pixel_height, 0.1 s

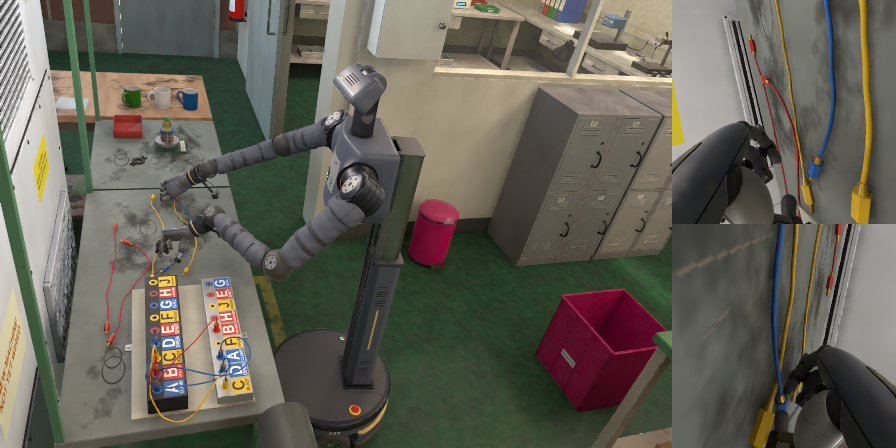R -507 1237 1914, -60 64 48, -56 10 -82, 9, tips 17 29 106, 18 62 107, 6 44 73, -10 40 65, -21 39 59. L -401 1198 1460, -33 64 -70, 86 -10 -50, 23, tips 16 -21 106, 17 -73 108, 7 -43 74, -10 -40 66, -21 -39 59. Base. Camera 1237, 8 55 83, 99 -14 0

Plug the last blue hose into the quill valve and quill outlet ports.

R164196000500500500502t500500500i500503501m500500502r500500501l501500501 L163259039500500500501t500500500i499500500m500500500r500500500l500500500 B500500500
